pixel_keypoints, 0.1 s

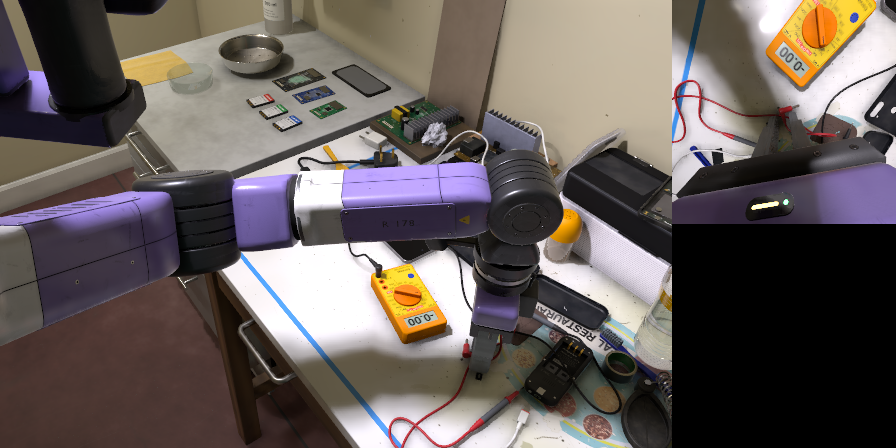R 188 169 792, 1 75 66, 26 -64 72, 20. Camera 667, -1 -75 -66

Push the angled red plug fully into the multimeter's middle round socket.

R659599500642701509644683491
